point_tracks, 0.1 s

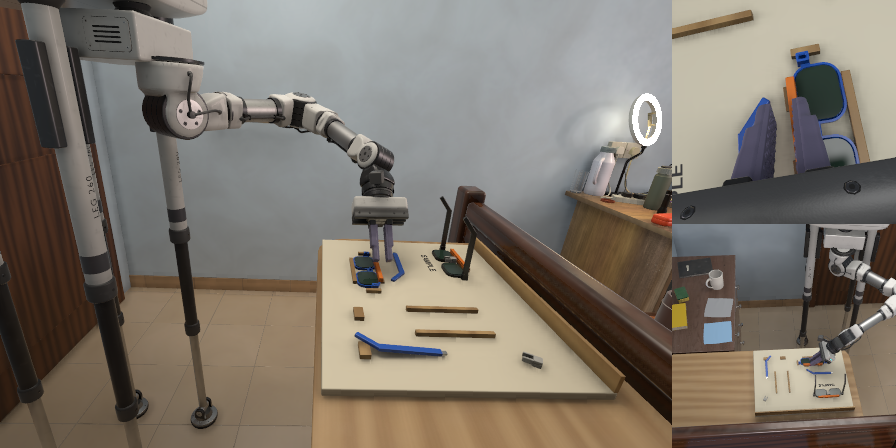R 93 63 681, 2 93 -37, -100 -1 -9, 15. Base. Camera 348, 6 -93 -35
0: (377.5, 200.1, 0.725)
1: (389.9, 254.5, 0.682)
2: (372.8, 254.4, 0.679)
base: (0.000, 0.000, 0.000)

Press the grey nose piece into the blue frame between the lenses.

0: (383.8, 196.0, 0.695)
1: (405.1, 251.9, 0.657)
2: (380.5, 253.0, 0.648)
